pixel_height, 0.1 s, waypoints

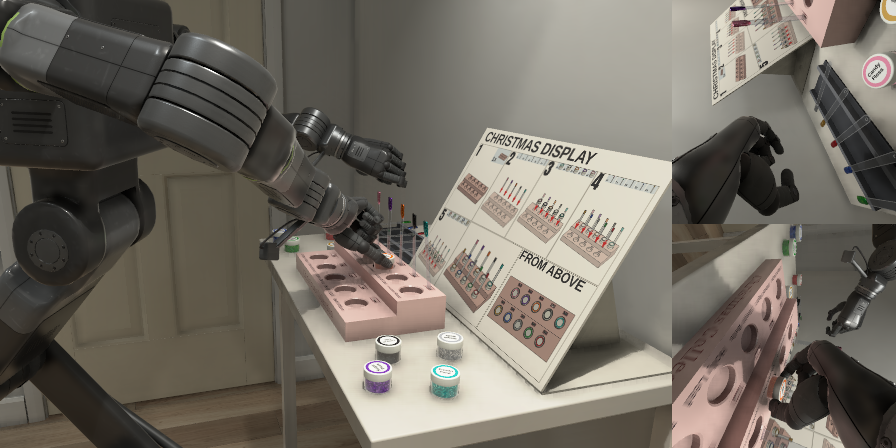R 75 299 888, 76 64 8, -11 0 99, 18, tips 15 24 124, 15 69 125, 6 45 63, -10 43 56, -22 42 51. L 133 238 1199, 71 54 46, -55 1 84, 12, tips 18 -28 107, 18 -66 107, 7 -43 74, -10 -40 66, -22 -39 59. Base. Camera 367, 0 26 96, 100 0 0

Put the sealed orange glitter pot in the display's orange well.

R381256067500500500506t500497500i500504500m500500501r500500500l500500500 L397183129500500499501t500501501i500500500m500500500r500500499l500500500 B500500500
